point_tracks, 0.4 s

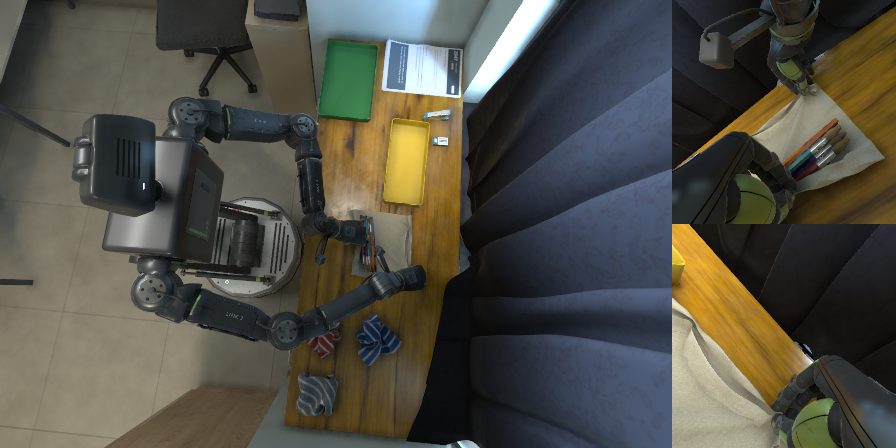R 250 168 1134, 12 17 98, 96 -26 -7, 0, tips 16 44 122, 21 57 125, 4 53 124, -13 51 122, -28 54 109. L 70 62 1144, 14 22 97, -99 -5 16, 0, tips 15 -47 121, 21 -55 125, 4 -54 125, -13 -50 122, -28 -52 109. Base. Camera 1922, 0 -20 -98
0: (412.7, 271.5, 1.017)
1: (405.9, 273.2, 1.135)
2: (411.7, 271.8, 1.134)
3: (0.016, 0.044, 0.122)
4: (0.021, 0.057, 0.125)
5: (0.004, 0.053, 0.124)
6: (-0.013, 0.051, 0.122)
7: (-0.028, 0.054, 0.109)
10: (352.2, 234.6, 1.028)
11: (352.6, 240.9, 1.146)
12: (358.4, 241.3, 1.142)
13: (0.015, -0.047, 0.121)
14: (0.021, -0.055, 0.125)
15: (0.004, -0.054, 0.125)
16: (-0.013, -0.050, 0.122)
17: (-0.028, -0.052, 0.109)
base: (0.000, 0.000, 0.000)

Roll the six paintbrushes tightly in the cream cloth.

0: (412.8, 271.5, 1.017)
1: (406.0, 273.2, 1.135)
2: (411.7, 271.7, 1.134)
3: (0.017, 0.058, 0.116)
4: (0.020, 0.046, 0.121)
5: (0.004, 0.051, 0.122)
6: (-0.013, 0.052, 0.122)
7: (-0.027, 0.054, 0.109)
10: (355.9, 234.4, 1.020)
11: (356.1, 240.8, 1.138)
12: (362.0, 241.3, 1.134)
13: (0.018, -0.059, 0.116)
14: (0.020, -0.045, 0.121)
15: (0.004, -0.049, 0.123)
17: (-0.028, -0.053, 0.109)
